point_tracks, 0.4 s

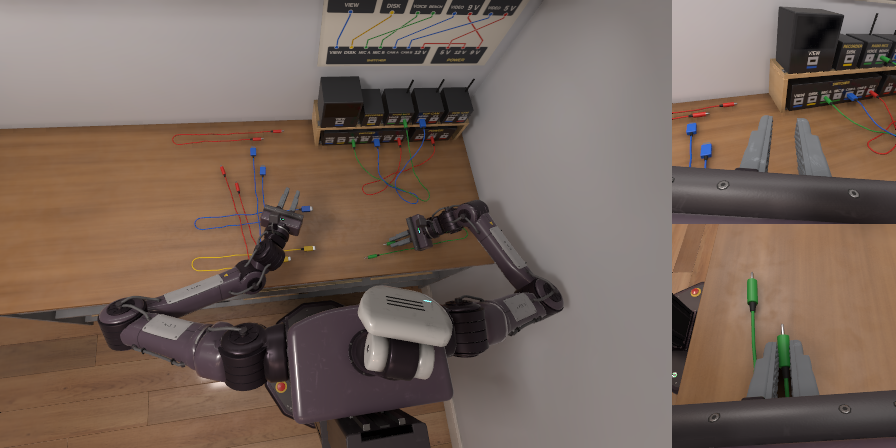R 198 61 1205, -77 34 53, -22 -93 29, 10. L -130 -88 1038, 22 -82 53, 96 28 3, 21. Base. Camera 1149, 12 -32 -94
0: (425.1, 229.3, 1.141)
1: (394.2, 245.2, 1.200)
2: (391.9, 236.8, 1.209)
10: (278.3, 226.7, 0.975)
11: (297.5, 195.0, 1.039)
12: (284.2, 191.0, 1.038)
base: (0.000, 0.000, 0.000)

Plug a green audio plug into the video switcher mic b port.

0: (427.7, 223.2, 1.107)
1: (394.1, 233.6, 1.173)
2: (393.7, 227.9, 1.180)
10: (278.3, 226.8, 0.974)
11: (297.6, 195.1, 1.038)
12: (284.3, 191.1, 1.037)
